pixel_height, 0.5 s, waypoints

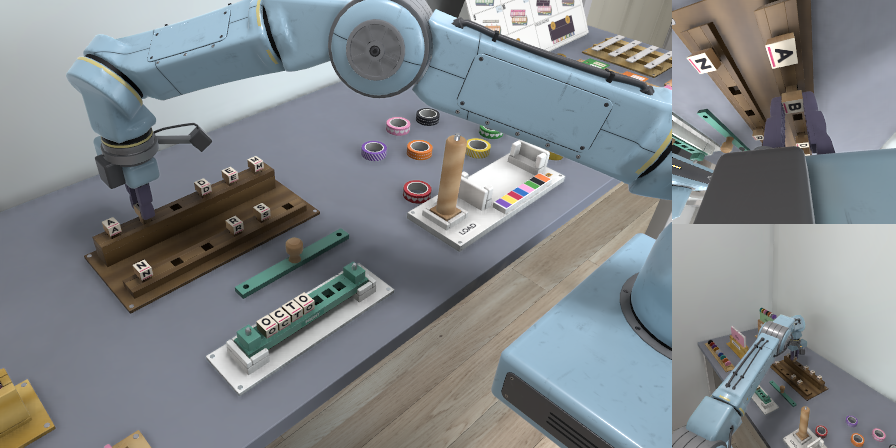R -258 505 657, 0 100 0, -66 0 75, 19. Camera 575, 1 63 78, 100 -1 0

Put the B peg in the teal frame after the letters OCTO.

R176205097500500500481
